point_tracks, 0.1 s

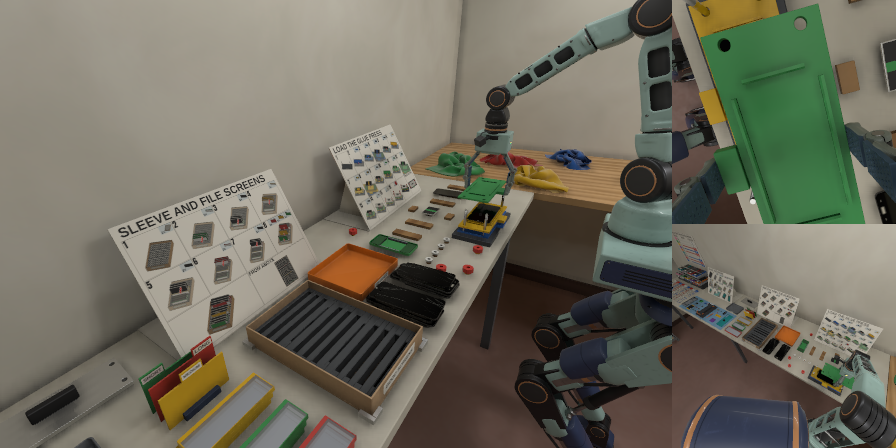R 492 -119 1157, 4 90 44, -81 -23 54, 111. Base. Camera 1360, -5 -90 -44
0: (491.3, 150.4, 1.104)
1: (507.1, 190.2, 1.121)
2: (465.4, 183.2, 1.193)
base: (0.000, 0.000, 0.000)

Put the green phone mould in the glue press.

0: (493.0, 154.0, 1.082)
1: (507.6, 194.4, 1.101)
2: (467.8, 187.4, 1.168)
